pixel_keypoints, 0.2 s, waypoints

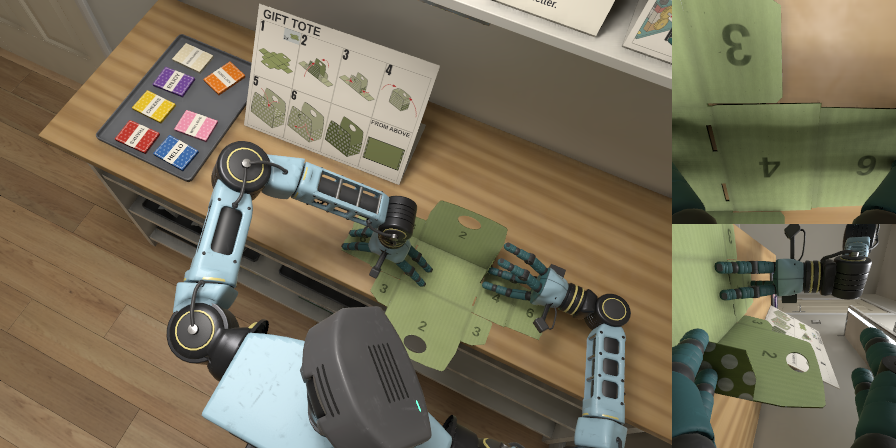R 334 90 1098, -89 -39 21, -2 -44 -90, 112, tips 19 -66 131, 19 66 131, -19 66 131, -19 -66 131. L 112 81 1214, -2 41 91, -89 -43 17, 112, tips 19 93 114, 19 -95 112, -19 -96 112, -19 92 114. Base. Camera 1929, 1 -42 -91

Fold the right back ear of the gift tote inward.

R711597503646577502662542502t500500500i500499501m500499501r500500501 L554524506522535505573572506t500501499i500502503m500504503r500501498 B500500500
